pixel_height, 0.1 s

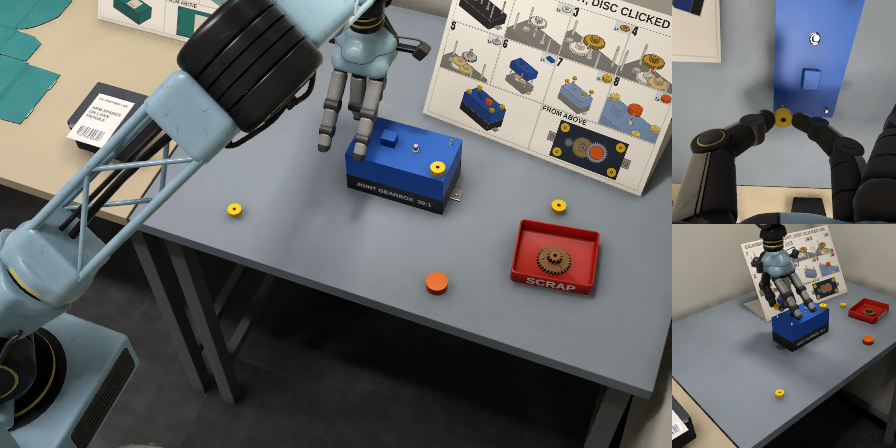R -15 1146 1099, 1 100 -1, -38 0 -92, 19, tips 0 -23 175, 30 125 157, 0 19 178, -30 126 156. Base. Camera 1291, -5 80 59, 100 6 0

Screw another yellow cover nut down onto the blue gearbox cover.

R369103138500500500485t500509497i500502499m500486495r500500500 B500500500
